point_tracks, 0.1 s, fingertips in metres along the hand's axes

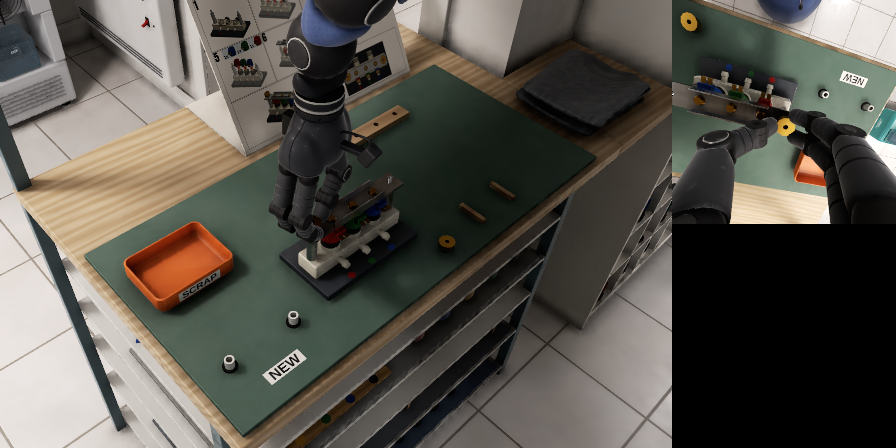R -31 -9 920, -6 72 70, -57 55 -61, 12, tips 0 -19 176, 15 15 177, -15 15 177. Base. Camera 785, 4 -69 -72
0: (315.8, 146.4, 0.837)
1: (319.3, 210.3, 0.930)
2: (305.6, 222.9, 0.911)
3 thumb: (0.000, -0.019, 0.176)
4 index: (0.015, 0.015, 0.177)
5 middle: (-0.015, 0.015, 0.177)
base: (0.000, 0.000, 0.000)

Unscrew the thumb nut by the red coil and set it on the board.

0: (313.2, 145.4, 0.837)
1: (313.0, 211.2, 0.927)
2: (310.3, 221.0, 0.912)
3 thumb: (0.000, -0.001, 0.168)
4 index: (0.015, 0.004, 0.173)
5 middle: (-0.015, 0.003, 0.172)
